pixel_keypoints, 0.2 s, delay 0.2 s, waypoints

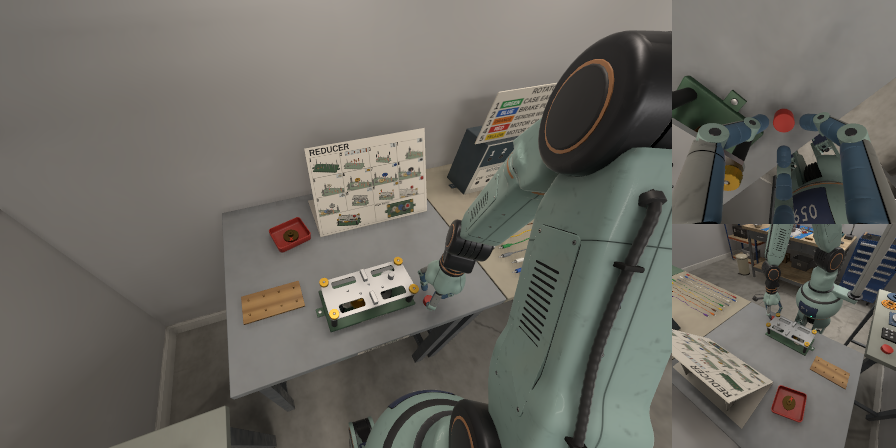R 268 197 713, -1 65 76, 53 64 -55, 41, tips 0 -28 147, 25 14 147, -24 14 146. Base. Camera 715, 0 -65 -76

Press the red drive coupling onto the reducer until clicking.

R606579529586600521599621530t500506500i496498500m504498500 B499500500
